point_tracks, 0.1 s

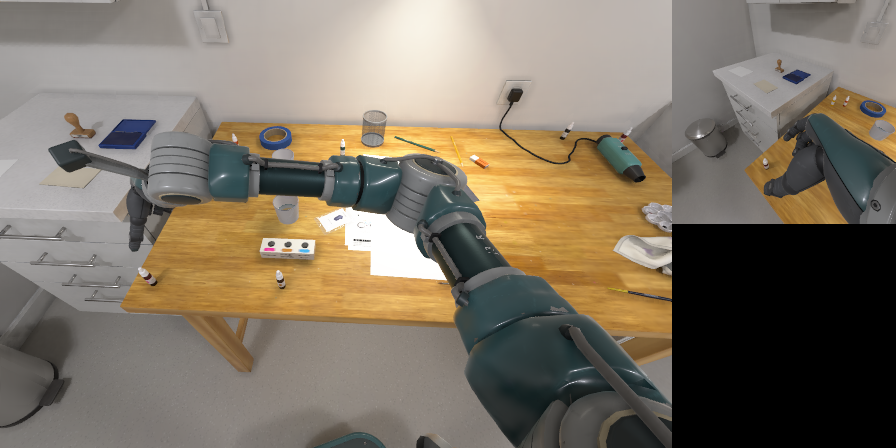R -338 -1 493, -53 71 47, -40 -70 60, 47, tips 15 3 126, 15 87 126, 6 43 74, -10 40 66, -21 39 60. Base. Head -17 50. Camera 615, 0 -64 -77
0: (151.4, 165.5, 0.436)
1: (134.6, 236.8, 0.473)
2: (135.1, 208.9, 0.513)
3: (0.015, 0.003, 0.126)
4: (0.015, 0.087, 0.126)
5: (0.006, 0.043, 0.074)
6: (-0.010, 0.040, 0.066)
7: (-0.021, 0.039, 0.060)
base: (0.000, 0.000, 0.000)
head: (-0.297, 0.871)

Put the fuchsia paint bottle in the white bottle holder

0: (160.5, 182.3, 0.479)
1: (143.8, 245.3, 0.516)
2: (143.5, 220.8, 0.553)
3: (0.015, 0.008, 0.125)
4: (0.015, 0.083, 0.126)
5: (0.006, 0.044, 0.074)
